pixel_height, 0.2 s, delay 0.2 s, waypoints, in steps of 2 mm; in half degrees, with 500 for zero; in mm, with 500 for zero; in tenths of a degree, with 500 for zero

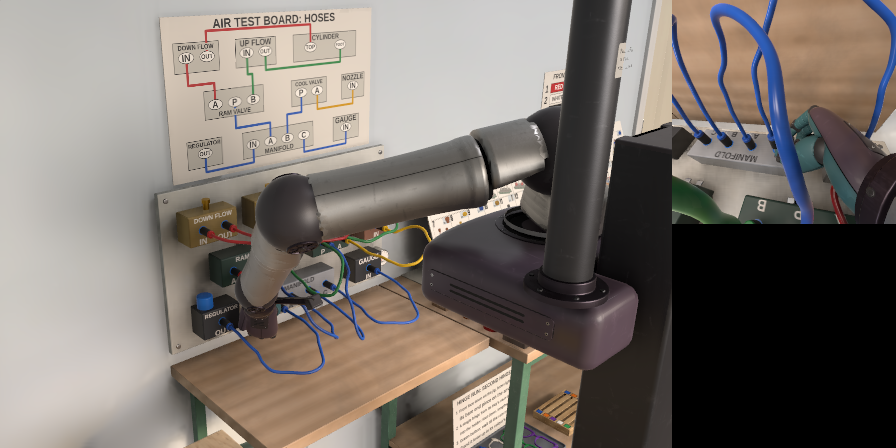R -130 656 1272, 1 9 100, -11 99 -9, 0, tips 15 38 123, 16 57 125, 7 44 70, -10 41 63, -21 39 56. Base. Camera 1604, 0 35 94, 100 0 0

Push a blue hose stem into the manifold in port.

R273307473499501499509t501492502i500506501m500500503r500500502l500499501
